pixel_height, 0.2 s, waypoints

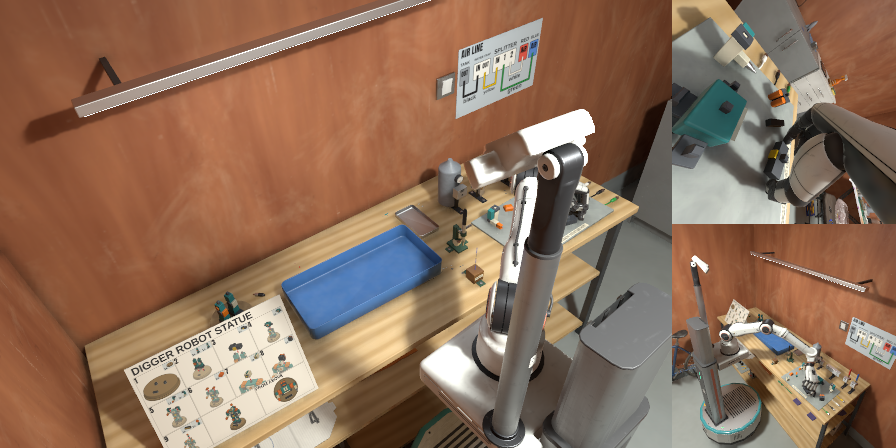R 683 1221 1321, 10 92 -39, 97 0 25, 49, tips 21 18 176, 21 116 178, 9 62 105, -14 57 94, -30 55 85. Base. Camera 1251, -8 65 75, 99 12 0

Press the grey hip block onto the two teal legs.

R567219026500500500484t501504500i500495500m500500500r500500500l500500500
